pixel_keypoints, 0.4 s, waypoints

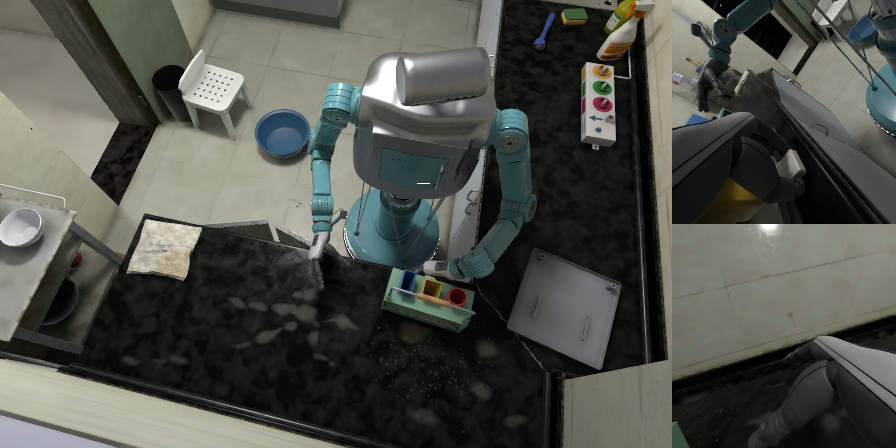R -7 158 1371, 53 84 13, -71 52 -48, 96, tips 15 -12 123, 21 106 124, 4 106 125. L 310 190 1475, -7 59 81, 96 26 -11, 34, tips 15 -20 124, 21 -69 126, 5 -70 126. Base. Camera 1449, -1 -41 -91

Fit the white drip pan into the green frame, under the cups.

R476526500 L604539488605572488584564489t500506500i500490500m500491499 B500500500
